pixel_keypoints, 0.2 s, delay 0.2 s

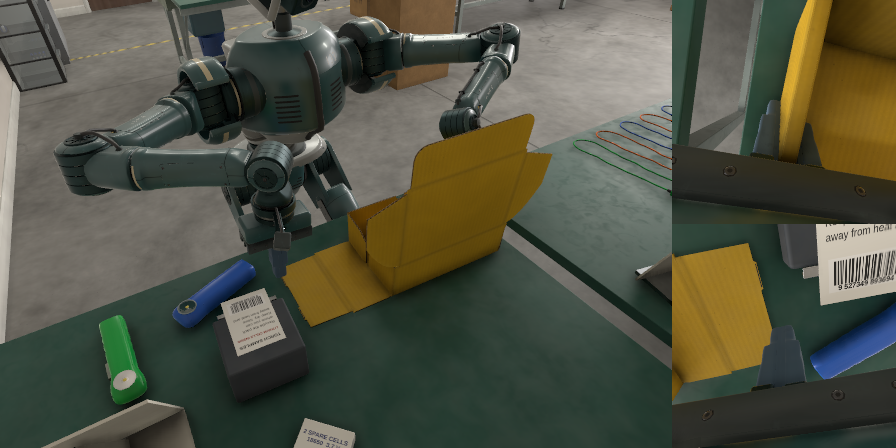R -100 79 789, -1 79 62, -89 28 -37, 0. L 292 -6 957, 22 93 30, -90 32 -31, 9. Base. Camera 1441, -5 -77 -64

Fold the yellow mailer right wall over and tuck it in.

R442513548449587542440592542 L626418507631500506638496503 B500500500
